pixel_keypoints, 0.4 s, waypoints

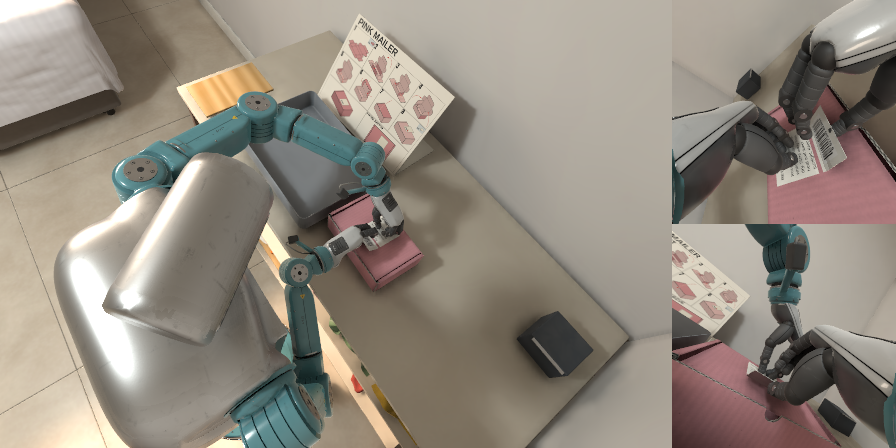R 76 31 957, 55 -6 84, 68 -54 -49, 22, tips 14 26 124, 21 62 126, 4 63 125. L 127 13 992, -8 44 89, -74 -63 24, 8, tips 14 -35 124, 21 -58 124, 4 -59 125. Base. Camera 1767, 9 -45 -89

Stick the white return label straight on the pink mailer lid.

R500535484512531493525513492t501493499i500504500m500503500 L554477509539502509549514507t501499500i500499500m500499500 B500500500
